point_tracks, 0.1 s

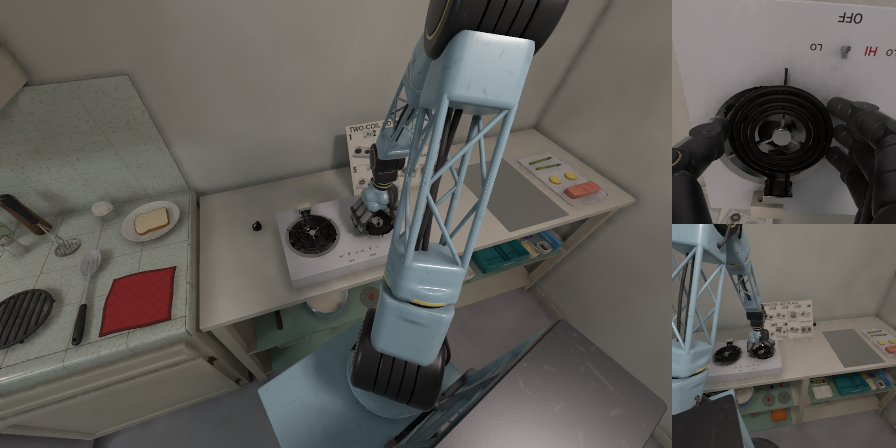R 141 -10 976, 0 63 78, -95 25 -20, 109, tips 0 -69 176, 30 52 178, 0 63 178, -30 61 178. Camera 842, 0 -65 -76
0: (379.0, 196.2, 0.883)
1: (391.2, 215.7, 0.989)
2: (358.0, 224.7, 0.964)
3: (0.000, -0.069, 0.176)
4: (0.030, 0.052, 0.178)
5: (0.000, 0.063, 0.178)
6: (-0.030, 0.061, 0.178)

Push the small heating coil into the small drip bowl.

0: (382.3, 196.9, 0.893)
1: (392.3, 216.5, 0.997)
2: (363.1, 224.4, 0.975)
3: (0.000, -0.041, 0.176)
4: (0.030, 0.044, 0.178)
5: (0.000, 0.046, 0.177)
6: (-0.030, 0.042, 0.177)
